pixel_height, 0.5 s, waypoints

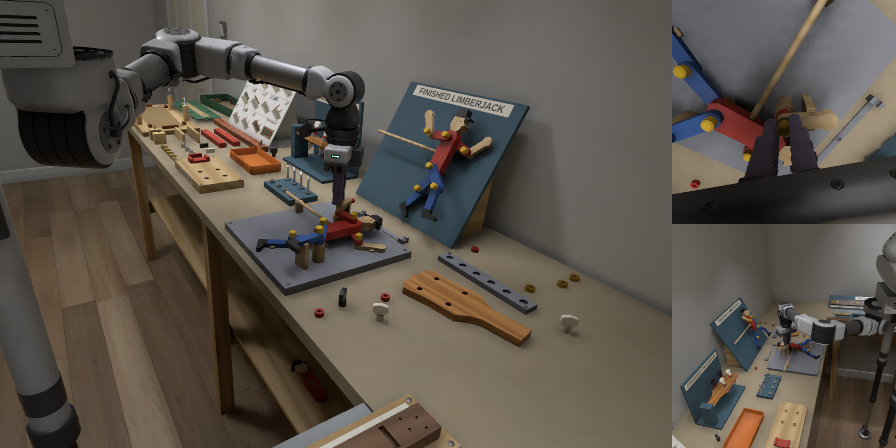R 24 346 868, 0 100 0, 21 0 98, 12. Base. Camera 440, 2 43 90, 100 -5 0

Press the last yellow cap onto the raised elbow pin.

R338198090501501500515 B500500500
